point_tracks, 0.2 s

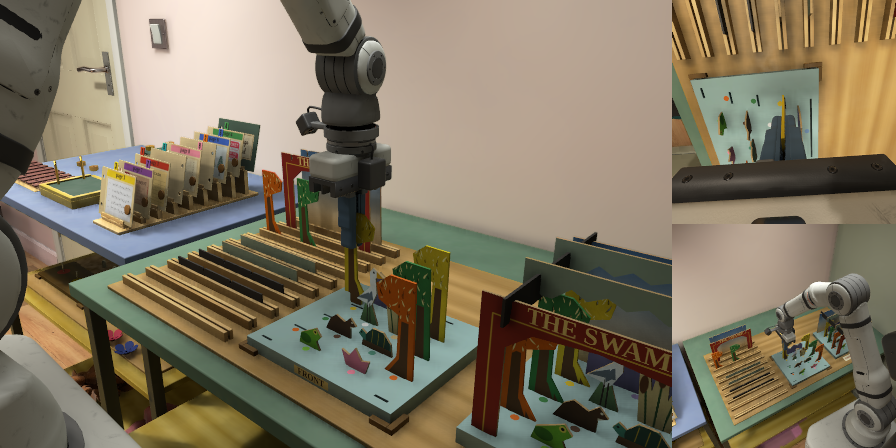R 22 18 780, 2 94 35, 68 -26 68, 3. Base. Camera 411, -1 -94 -34
0: (350.4, 149.1, 0.738)
1: (345.3, 238.7, 0.772)
2: (356.4, 234.1, 0.788)
base: (0.000, 0.000, 0.000)

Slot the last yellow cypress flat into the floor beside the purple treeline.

0: (350.5, 152.4, 0.740)
1: (346.1, 241.5, 0.775)
2: (355.9, 237.3, 0.788)
